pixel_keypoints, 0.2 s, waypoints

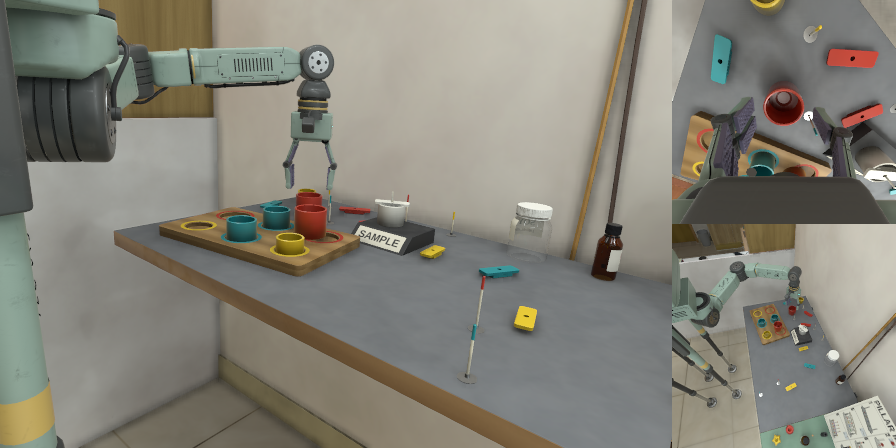R -57 -93 1020, -5 96 27, 100 7 -5, 74. Base. Camera 273, 6 -96 -27

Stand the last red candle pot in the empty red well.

R475364504452444505494449503 B500500500
